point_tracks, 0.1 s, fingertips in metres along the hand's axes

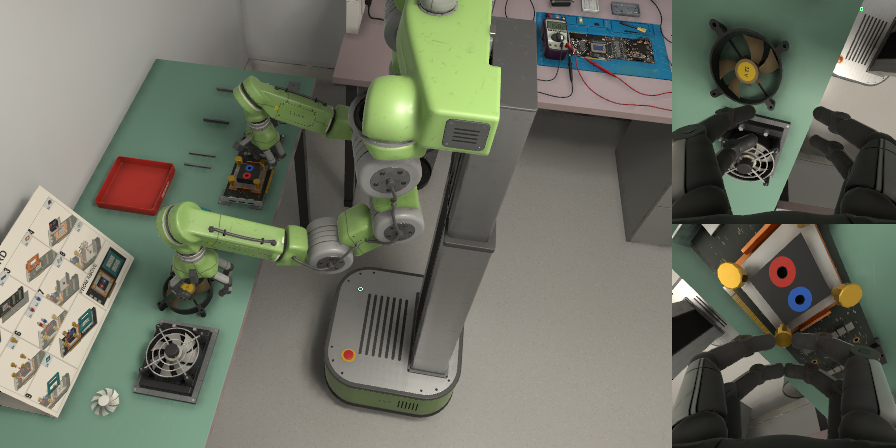R -193 -184 1665, 5 54 84, -71 -58 41, 14, tips 18 -15 131, 18 15 131, -18 7 130, -18 -7 130. L -299 145 1344, 0 58 82, 100 -5 3, 61, tips 18 38 141, 18 -38 140, -18 -39 140, -18 39 140. Base. Camera 1295, 0 -58 -82
0: (260.1, 129.9, 1.564)
1: (271.0, 161.5, 1.658)
2: (263.0, 155.1, 1.672)
3 thumb: (0.018, -0.015, 0.131)
4 index: (0.018, 0.015, 0.131)
5 middle: (-0.018, 0.007, 0.130)
6 ring: (-0.018, -0.007, 0.130)
10: (193.9, 258.6, 1.246)
11: (222.1, 285.2, 1.346)
12: (186.6, 287.1, 1.343)
13 thumb: (0.018, 0.038, 0.141)
14 index: (0.018, -0.038, 0.140)
15 middle: (-0.018, -0.039, 0.140)
16 ring: (-0.018, 0.039, 0.140)
base: (0.000, 0.000, 0.000)

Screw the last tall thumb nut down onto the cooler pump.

0: (259.0, 129.5, 1.566)
1: (271.3, 158.9, 1.665)
2: (258.4, 155.5, 1.672)
3 thumb: (0.018, -0.017, 0.131)
4 index: (0.018, 0.018, 0.131)
5 middle: (-0.018, 0.009, 0.130)
6 ring: (-0.018, -0.009, 0.130)
10: (194.0, 258.5, 1.246)
11: (222.2, 285.2, 1.346)
12: (186.5, 287.1, 1.343)
13 thumb: (0.018, 0.039, 0.140)
